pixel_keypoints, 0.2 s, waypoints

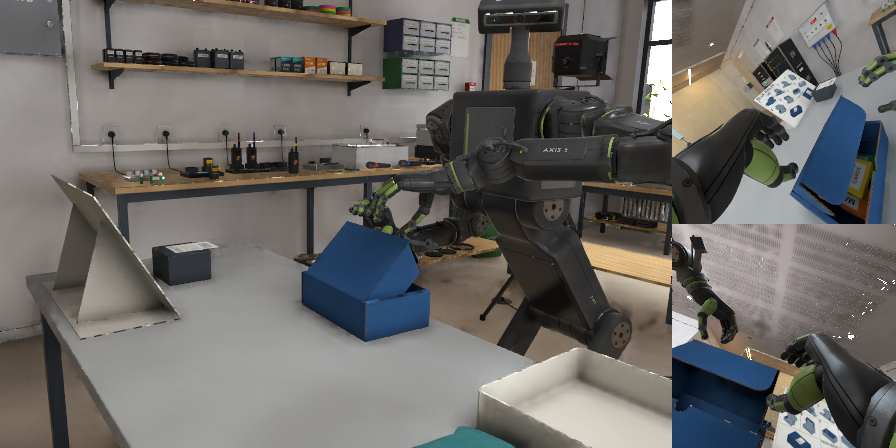R 72 11 1309, -51 27 -82, -9 -96 -26, 60, tips 15 9 125, 21 84 126, 4 85 125, -12 85 121, -28 87 109. L 110 -6 1087, -45 83 32, 86 50 -11, 37, tips 15 -21 124, 21 -73 125, 4 -73 125, -12 -74 122, -27 -76 109. Base. Camera 1202, 1 -98 -20

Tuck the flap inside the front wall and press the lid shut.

R560499495539537490536486498t500500500i500501500m500500500r500501500l500500500 L569406530558497525534482524t500497500i500500500m500501500r500501500l499500500 B500500500
